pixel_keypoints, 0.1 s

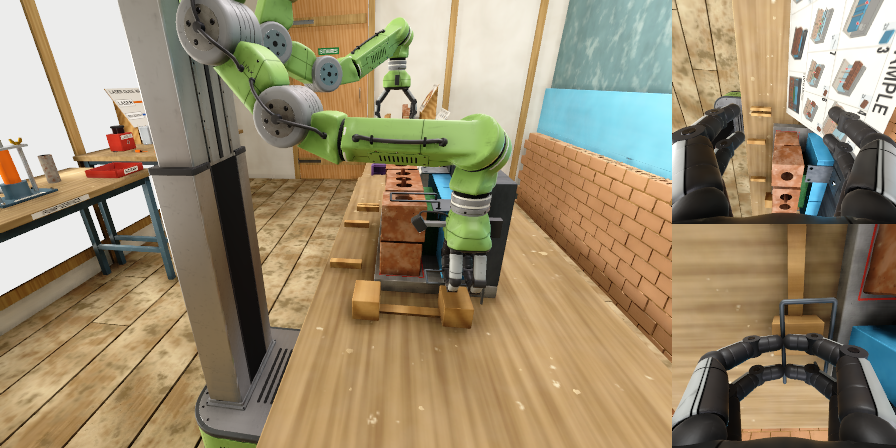R 223 114 588, 4 92 40, 16 -40 90, 0, tips 18 -8 131, 18 7 131, -18 7 131, -18 -8 131. L 208 -377 1141, 3 92 40, 99 3 -13, 98, tips 18 57 146, 18 -57 146, -18 -56 147, -18 57 146. Base. Camera 1167, -3 -92 -40

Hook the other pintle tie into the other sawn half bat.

R630496495622592495620582495t500505497i500490494m500490494r500510494 L559284500573339501542340499t500500500i500500500m500500500r500500500 B500500500
